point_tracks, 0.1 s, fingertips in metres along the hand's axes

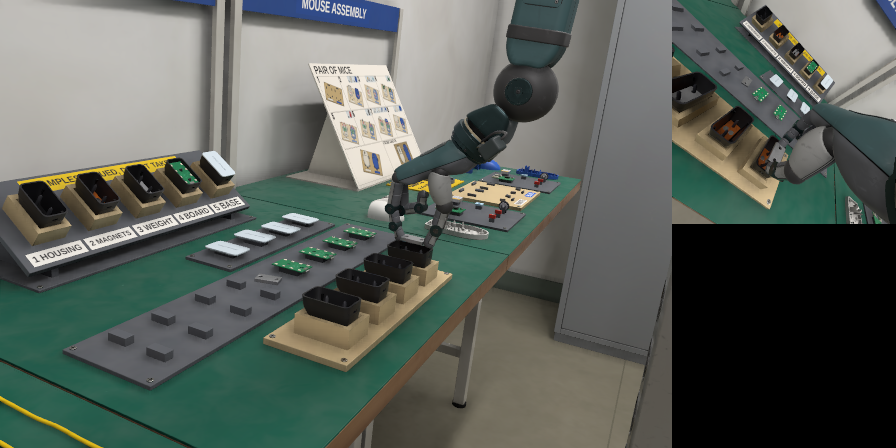R 107 14 859, -9 96 28, -87 -21 44, 17, tips 15 24 125, 16 67 125, 7 45 64. Base. Camera 310, 8 -96 -28
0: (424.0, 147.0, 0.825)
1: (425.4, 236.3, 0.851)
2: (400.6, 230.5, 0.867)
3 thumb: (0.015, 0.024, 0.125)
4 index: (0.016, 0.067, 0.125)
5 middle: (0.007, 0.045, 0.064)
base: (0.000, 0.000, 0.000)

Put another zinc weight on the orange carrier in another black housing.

0: (424.1, 148.6, 0.825)
1: (420.2, 236.6, 0.854)
2: (405.9, 233.3, 0.863)
3 thumb: (0.015, 0.031, 0.123)
4 index: (0.016, 0.060, 0.124)
